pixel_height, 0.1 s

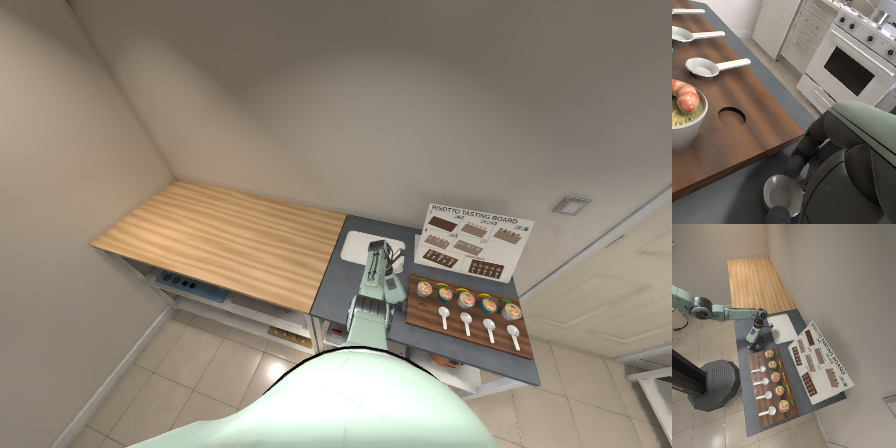R 258 927 412, 18 98 2, 25 -3 -97, 19, tips 22 29 129, 23 81 131, 8 53 89, -13 48 80. Base. Camera 939, 0 73 68, 100 0 0

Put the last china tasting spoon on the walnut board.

R396299021500500500485t500504499i500496499m500500496r500500497 B500500500
